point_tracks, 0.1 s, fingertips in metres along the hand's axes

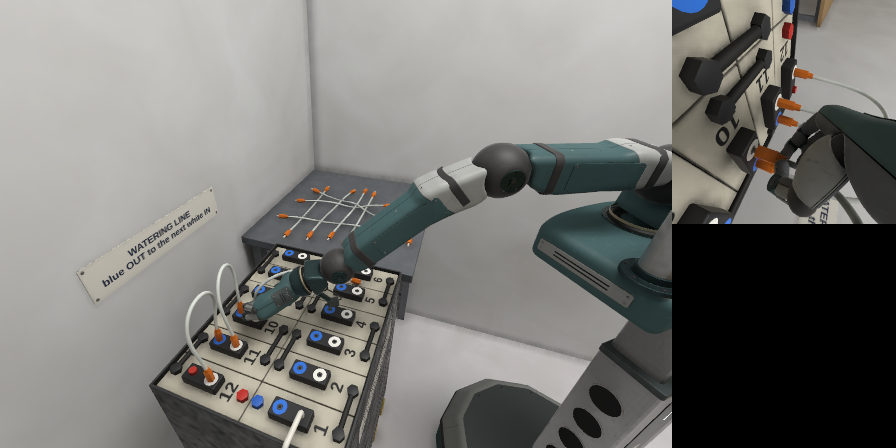R -195 189 746, -66 18 73, -61 43 -66, 0, tips 19 38 105, 18 57 110, 7 44 66. Base. Camera 1479, -1 -84 -54
0: (279.0, 303.5, 0.658)
1: (255.3, 300.9, 0.753)
2: (248.5, 306.0, 0.739)
3 thumb: (0.019, 0.038, 0.105)
4 index: (0.018, 0.057, 0.110)
5 middle: (0.007, 0.044, 0.066)
base: (0.000, 0.000, 0.000)

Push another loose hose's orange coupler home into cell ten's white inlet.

0: (279.1, 304.4, 0.660)
1: (255.3, 302.0, 0.754)
2: (248.7, 307.1, 0.741)
3 thumb: (0.022, 0.062, 0.088)
4 index: (0.025, 0.029, 0.086)
5 middle: (0.007, 0.044, 0.064)
